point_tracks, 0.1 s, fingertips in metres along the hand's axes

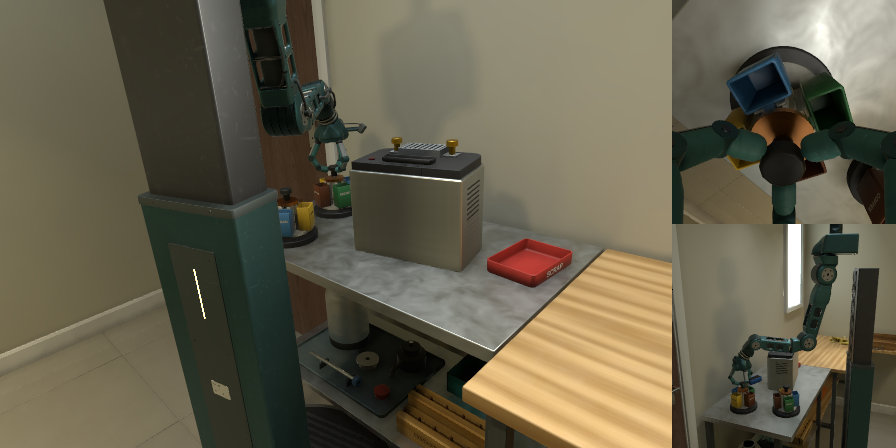R -5 -156 1361, 8 93 36, -45 36 -82, 29, tips 0 -23 137, 19 11 136, -20 12 137. Base. Camera 470, -9 -93 -36
0: (329.8, 130.0, 1.318)
1: (336.9, 168.2, 1.382)
2: (329.4, 172.6, 1.341)
3 thumb: (0.000, -0.023, 0.137)
4 index: (0.019, 0.011, 0.136)
5 middle: (-0.020, 0.012, 0.137)
base: (0.000, 0.000, 0.000)

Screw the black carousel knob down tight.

0: (329.6, 130.3, 1.319)
1: (337.4, 169.5, 1.372)
2: (329.1, 172.0, 1.352)
3 thumb: (0.000, -0.021, 0.135)
4 index: (0.014, 0.008, 0.133)
5 middle: (-0.014, 0.009, 0.133)
